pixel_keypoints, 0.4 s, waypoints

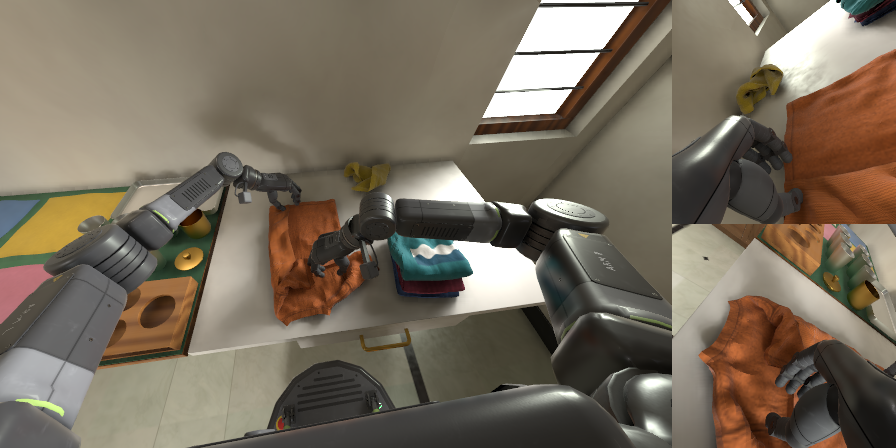R -14 122 574, 6 64 77, -100 1 7, 30, tips 15 24 124, 21 69 126, 4 70 126, -13 70 121, -28 72 109. L -153 -65 733, 16 56 81, -88 45 -14, 30, tips 15 -24 124, 21 -70 125, 4 -69 125, -12 -70 122, -27 -72 109. Base. Head -8 48. Camera 1382, 1 -64 -77

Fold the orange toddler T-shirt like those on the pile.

R507502416517551430493548430t500500500i500500500m500500500r500500500l500500500 L434407422436460425455450435t500501500i500500500m500500500r499500500l499500501 B500500500
